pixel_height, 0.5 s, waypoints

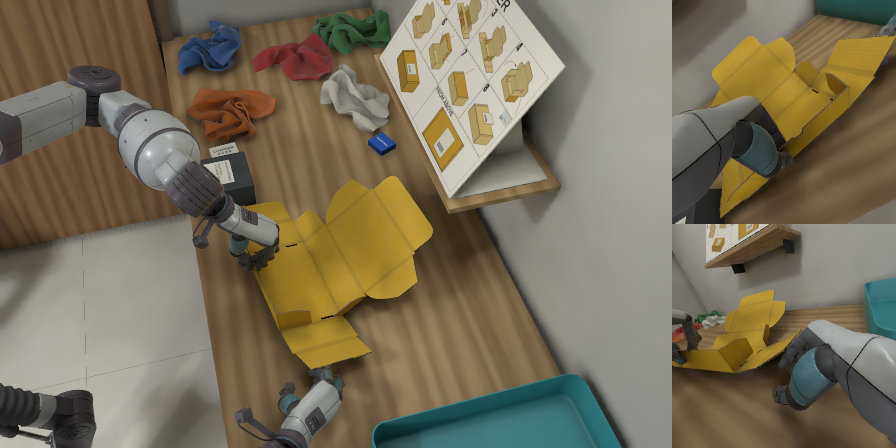R -67 1195 567, -24 67 70, 89 -13 43, 34, tips 21 31 153, 30 84 154, 6 85 154. L -180 1161 828, -13 99 -3, -97 -13 -20, 0, tips 22 -47 152, 25 -65 154, 6 -62 152. Base. Camera 1239, 0 78 63, 100 0 0

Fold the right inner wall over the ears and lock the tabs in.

R305373050502491491499t500501500i501501501m500500500 L249275036500500500500t503470487i504520491m500505498 B500500500
